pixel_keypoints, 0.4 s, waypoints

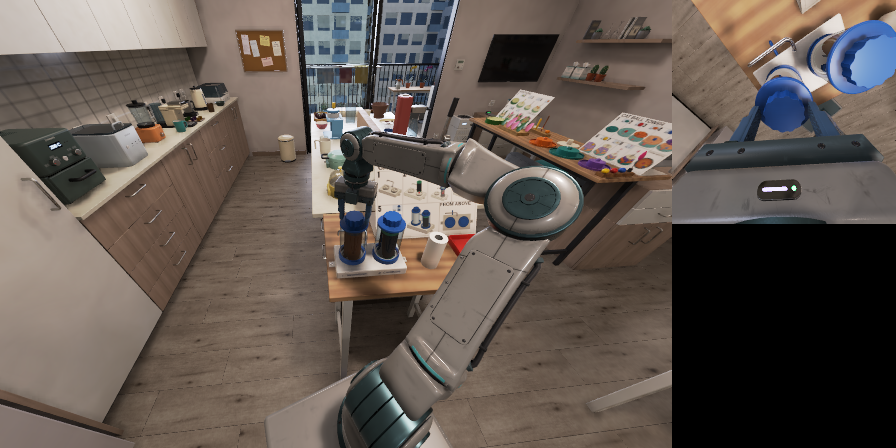R 55 -20 680, 1 77 64, 93 22 -28, 68. Base. Camera 622, 0 -78 -63

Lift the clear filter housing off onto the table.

R518438503512478530523503473
